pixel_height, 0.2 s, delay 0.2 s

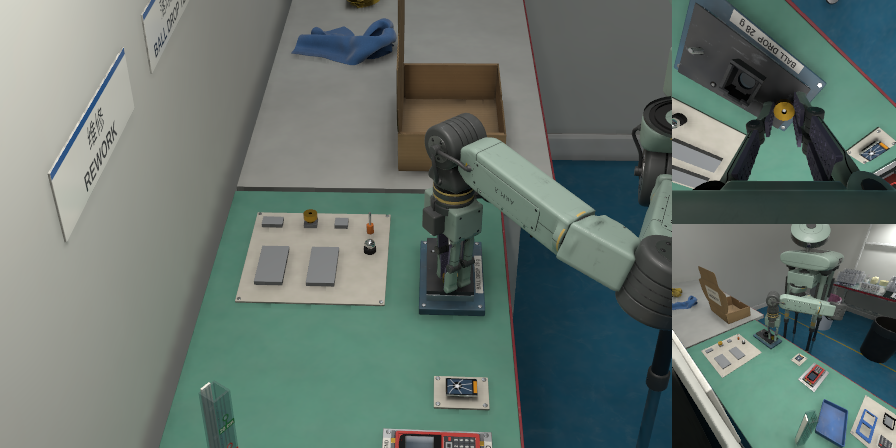R 145 999 1247, 0 100 0, 51 0 -86, 24. Base. Camera 1059, -2 58 81, 100 4 0

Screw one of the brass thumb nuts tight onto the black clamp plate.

R450272059500607500510 B500500500
